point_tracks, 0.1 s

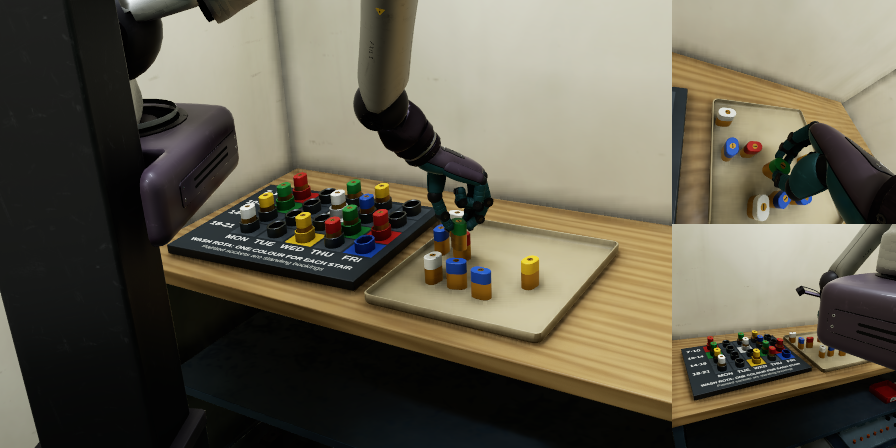R 186 -4 1363, 9 92 39, 96 -19 22, 14, tips 15 32 124, 23 62 125, 6 62 125, -10 40 60, -21 39 55. Camera 629, -9 -92 -39
0: (454.1, 145.3, 1.316)
1: (446.7, 222.5, 1.359)
2: (467.7, 218.3, 1.367)
3: (0.015, 0.032, 0.124)
4: (0.023, 0.062, 0.125)
5: (0.006, 0.062, 0.125)
6: (-0.010, 0.040, 0.060)
7: (-0.021, 0.039, 0.055)

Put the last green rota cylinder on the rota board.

0: (428.4, 121.1, 1.322)
1: (426.0, 197.6, 1.368)
2: (438.7, 195.7, 1.370)
3: (0.017, 0.049, 0.117)
4: (0.022, 0.052, 0.122)
5: (0.005, 0.054, 0.121)
6: (-0.010, 0.040, 0.058)
7: (-0.021, 0.040, 0.054)
